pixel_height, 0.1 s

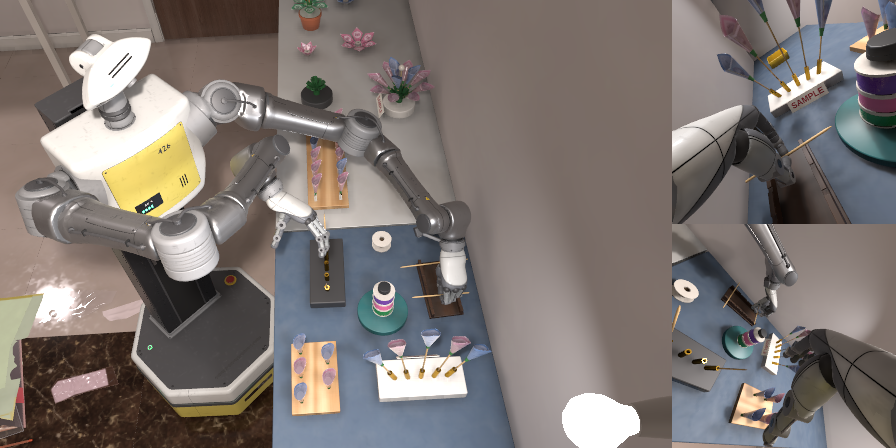R -122 1119 791, -5 89 -45, 98 -5 -21, 104, tips 9 -10 133, 25 112 135, 7 113 135, -11 113 131. L 250 1343 773, -7 100 -4, -14 3 99, 0, tips 18 -43 123, 19 -59 124, 7 -47 74, -11 -45 66. Base. Camera 1397, -2 79 61, 100 3 0

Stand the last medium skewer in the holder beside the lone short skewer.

R298244278500500500500 L430283067493498516500t500497499i500503499m500500500r500500500 B500500500
